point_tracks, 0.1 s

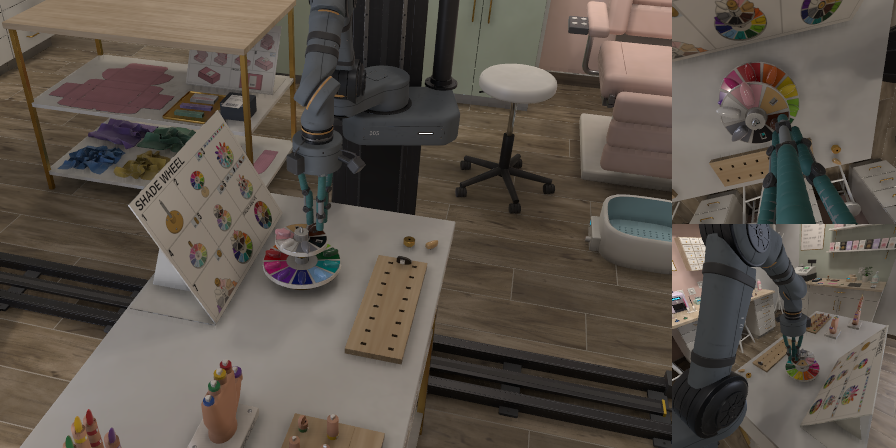R -39 -9 1524, -1 83 56, -26 -55 80, 19. Base. Camera 985, 1 -82 -57
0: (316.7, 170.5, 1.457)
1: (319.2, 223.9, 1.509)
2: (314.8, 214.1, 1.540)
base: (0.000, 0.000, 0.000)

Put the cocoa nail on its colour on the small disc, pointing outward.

0: (316.8, 172.2, 1.458)
1: (318.1, 222.9, 1.518)
2: (315.9, 217.8, 1.534)
